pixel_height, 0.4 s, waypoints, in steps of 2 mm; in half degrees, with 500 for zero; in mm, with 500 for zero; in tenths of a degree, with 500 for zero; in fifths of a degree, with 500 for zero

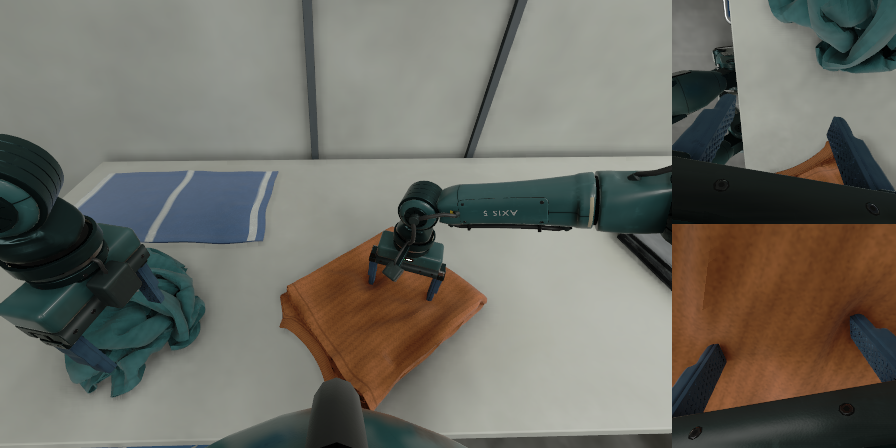R 132 494 360, -1 100 0, -94 -1 33, 108. L -252 333 183, -2 100 1, 19 -1 98, 80. Base. Head 0 42. Camera 1336, 0 67 74, 100 0 0

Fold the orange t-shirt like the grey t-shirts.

R403283420499477500500 L129325501 B500500500 E500500
